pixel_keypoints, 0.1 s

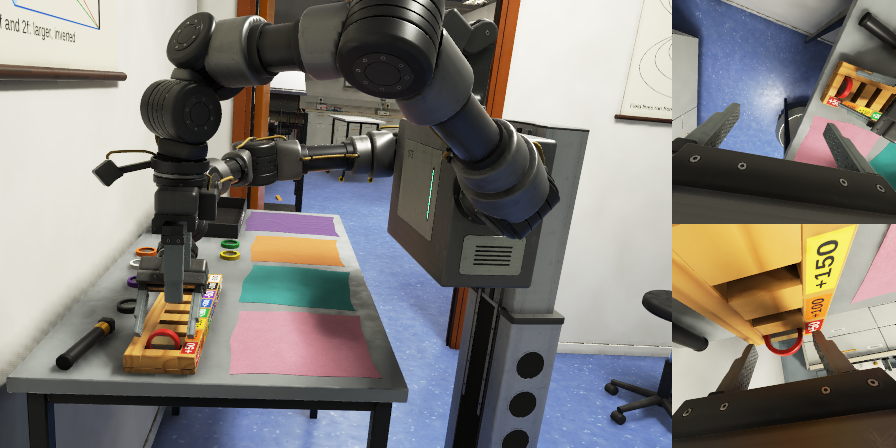R -279 172 877, 0 86 -51, 99 6 11, 72. L -203 66 696, -9 97 25, -18 -26 95, 110. Base. Camera 464, 9 -97 -25

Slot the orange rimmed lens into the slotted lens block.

R341531510302624512359629515 L344438501 B500500500
